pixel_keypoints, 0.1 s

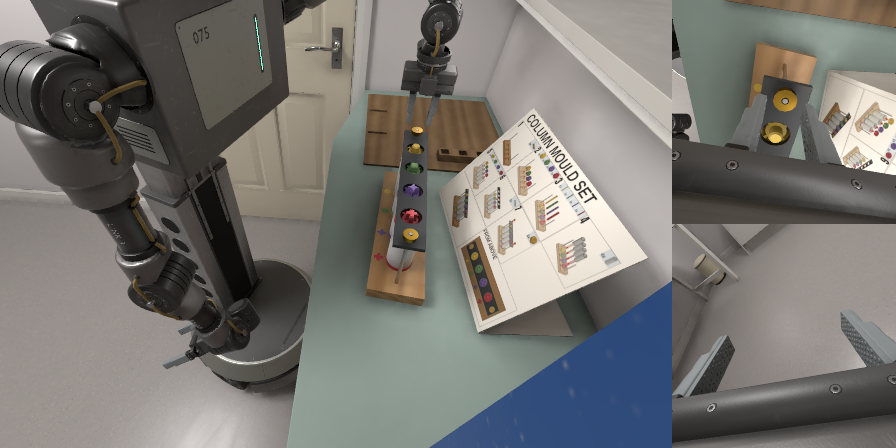R -438 336 896, -91 42 9, -11 -42 90, 110. L 199 -254 781, -2 67 74, 98 16 -12, 36. Base. Camera 1487, 2 -67 -74

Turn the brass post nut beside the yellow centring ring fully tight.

R379655500 L592272510593349509570345509 B500500500
